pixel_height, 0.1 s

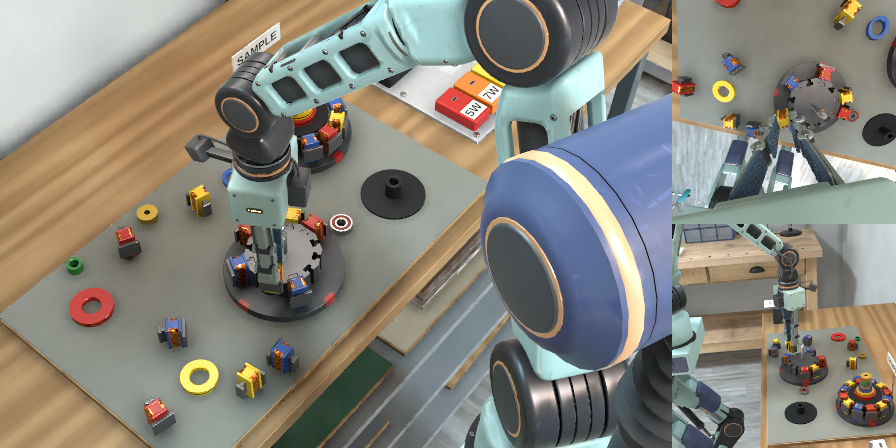R -79 990 756, 0 100 0, 17 0 99, 19. Base. Camera 1106, 0 77 64, 100 0 0

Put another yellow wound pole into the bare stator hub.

R270262114502500500481 B500500500
